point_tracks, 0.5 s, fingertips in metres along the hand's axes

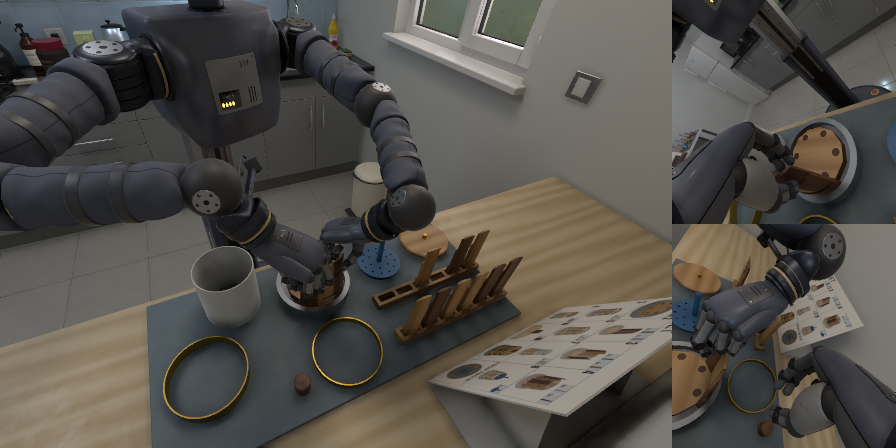R -56 100 525, -4 74 67, 100 9 -3, 18, tips 15 31 125, 24 63 125, 7 63 125, -10 40 66, -21 39 60. L 4 77 654, -20 80 57, 82 45 -35, 18, tips 15 -31 125, 24 -63 126, 6 -64 126, -10 -41 63, -22 -40 57. Base. Camera 1530, 5 -74 -67
0: (299.6, 230.7, 0.445)
1: (290.7, 281.7, 0.526)
2: (313.0, 283.8, 0.525)
3 thumb: (0.015, 0.031, 0.125)
4 index: (0.024, 0.063, 0.125)
5 middle: (0.007, 0.063, 0.125)
6 ring: (-0.010, 0.040, 0.066)
7 little: (-0.021, 0.039, 0.060)
10: (349.7, 212.8, 0.585)
11: (344.4, 264.4, 0.647)
12: (329.5, 255.5, 0.660)
13 thumb: (0.015, -0.031, 0.125)
14 index: (0.024, -0.063, 0.126)
15 middle: (0.006, -0.064, 0.126)
16 ring: (-0.010, -0.041, 0.063)
17 little: (-0.022, -0.040, 0.057)
base: (0.000, 0.000, 0.000)

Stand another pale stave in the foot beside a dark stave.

0: (299.6, 230.6, 0.445)
1: (290.7, 281.6, 0.526)
2: (313.0, 283.7, 0.525)
4 index: (0.023, 0.062, 0.126)
7 little: (-0.021, 0.039, 0.059)
10: (357.6, 196.8, 0.567)
11: (354.4, 251.2, 0.630)
12: (337.0, 244.6, 0.638)
13 thumb: (0.015, -0.031, 0.124)
16 ring: (-0.010, -0.041, 0.066)
17 little: (-0.021, -0.039, 0.060)
